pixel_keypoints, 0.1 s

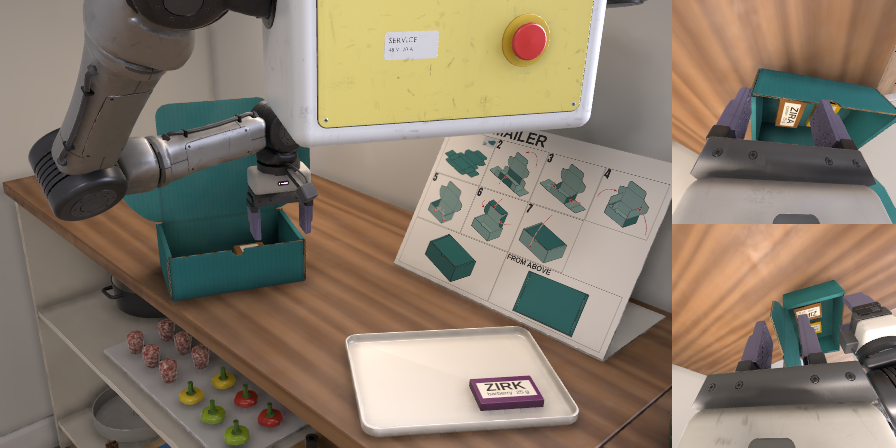R -37 -185 1325, -1 92 39, 23 38 -90, 34. L -93 4 1229, 0 92 40, -95 13 -30, 74. Base. Camera 1402, 0 -92 -39

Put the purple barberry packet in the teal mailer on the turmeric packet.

R479246500 L469420464441528470499522459 B500500500
